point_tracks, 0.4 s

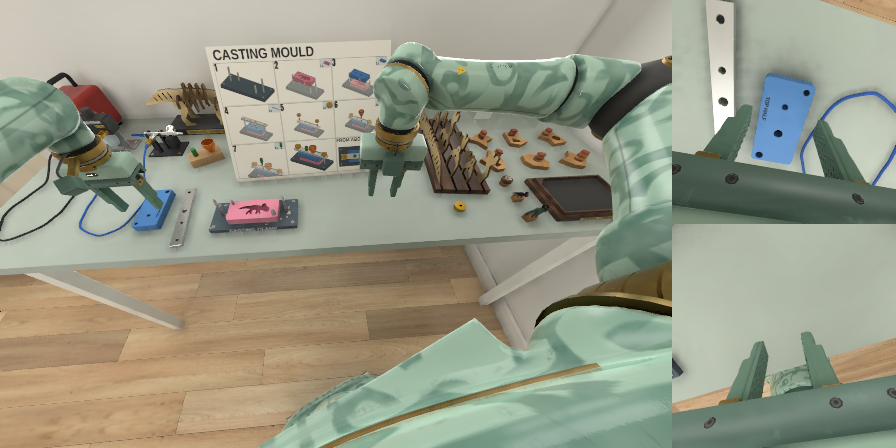R 100 -74 485, 0 59 81, 100 3 -3, 36. L -442 -45 504, 0 59 81, -99 9 -7, 65. Base. Camera 431, 0 -59 -81
0: (392.7, 139.1, 0.388)
1: (368.3, 188.3, 0.486)
2: (394.5, 189.1, 0.484)
10: (91.6, 159.3, 0.407)
11: (118.2, 204.6, 0.501)
12: (158.1, 201.6, 0.506)
base: (0.000, 0.000, 0.000)

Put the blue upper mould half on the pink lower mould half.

0: (392.6, 139.0, 0.387)
1: (368.2, 188.3, 0.485)
2: (394.5, 189.1, 0.483)
10: (106.7, 173.7, 0.433)
11: (129.4, 214.1, 0.528)
12: (167.3, 210.8, 0.533)
